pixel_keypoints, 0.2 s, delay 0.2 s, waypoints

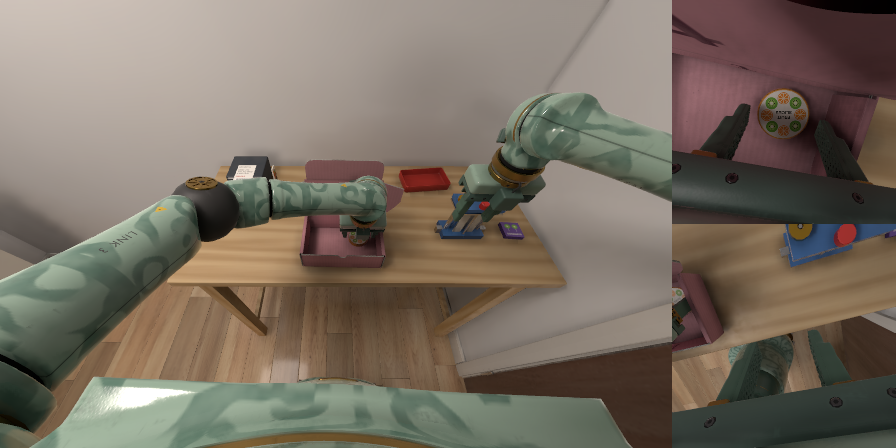R 284 -19 485, 1 53 85, 100 3 -3, 50. L 66 27 668, 1 38 93, 100 2 -2, 69. Base. Head 2 53. Camera 1410, 0 -60 -80

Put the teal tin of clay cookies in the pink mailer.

R669425499618484500649486501 L507462381529495402483494403 B500500500 E496500
